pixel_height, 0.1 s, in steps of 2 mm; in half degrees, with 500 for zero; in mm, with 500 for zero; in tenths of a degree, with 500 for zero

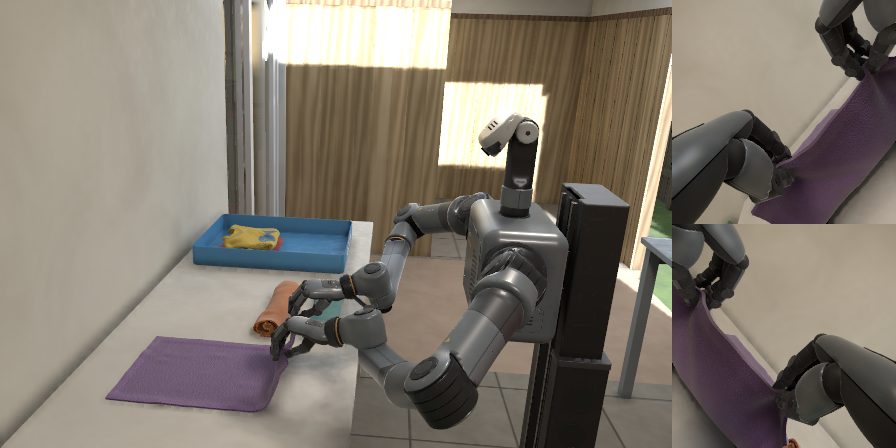R -78 677 1348, -58 81 7, -81 -56 -19, 0, tips 15 44 121, 24 54 124, 6 54 124, -13 49 121. L -101 683 1178, -57 82 6, 76 55 -36, 0, tips 16 -41 122, 24 -56 125, 6 -54 124, -13 -50 121. Base. Camera 1605, 1 30 95, 100 -3 0

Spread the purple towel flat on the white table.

R302322456499500498500t506527486i498482491m500491496r500500500 L288358454500500499500t506471485i498520491m500509496r500500500 B500500500
